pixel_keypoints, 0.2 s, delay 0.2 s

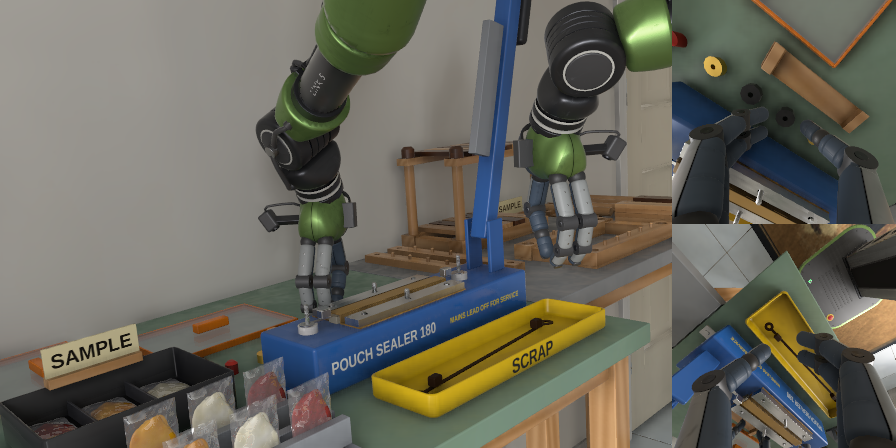R 260 30 823, 9 98 17, 20 15 -97, 28, tips 0 -23 145, 12 22 146, -12 22 146. L -9 106 892, 5 100 8, 32 -9 94, 35, tips 0 27 146, 12 -25 146, -12 -25 146. Base. Camera 292, -9 -98 -17

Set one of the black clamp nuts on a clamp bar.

R714385500707531503729543498t500500500i500500500m500500500 L488508504t500500500i500500500m500500500 B500500500
